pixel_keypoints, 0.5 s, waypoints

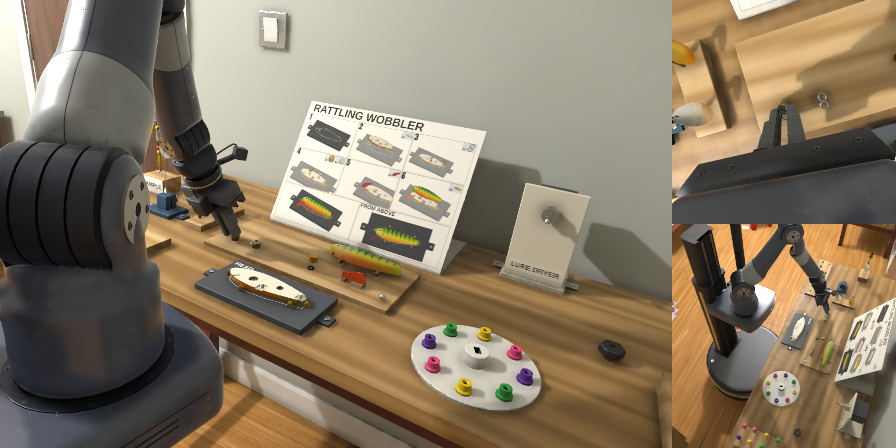R -213 12 928, 21 73 65, 85 19 -49, 11. Base. Camera 421, 9 -92 -38

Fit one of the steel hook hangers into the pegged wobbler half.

R376419424397488435407493438 B500500500
